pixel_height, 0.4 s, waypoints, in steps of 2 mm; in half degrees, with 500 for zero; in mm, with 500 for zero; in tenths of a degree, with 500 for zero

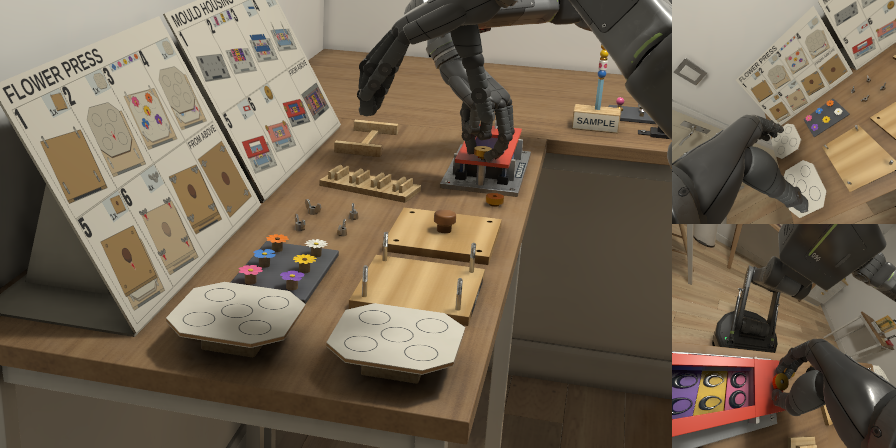R 237 475 1531, 0 100 -1, 70 0 -72, 22, tips 15 28 124, 24 66 125, 7 66 125, -10 40 66, -21 39 59. L 104 283 1053, 0 100 0, 97 0 -25, 96, tips 15 12 123, 21 -106 124, 4 -106 125, -13 -107 122, -28 -104 102. Base. Camera 1340, 1 37 93, 100 -3 0

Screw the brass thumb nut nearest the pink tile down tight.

R482147433501501500484t501506499i499498500m500496500r500500500l500500500 L428104529500500500500 B500500500
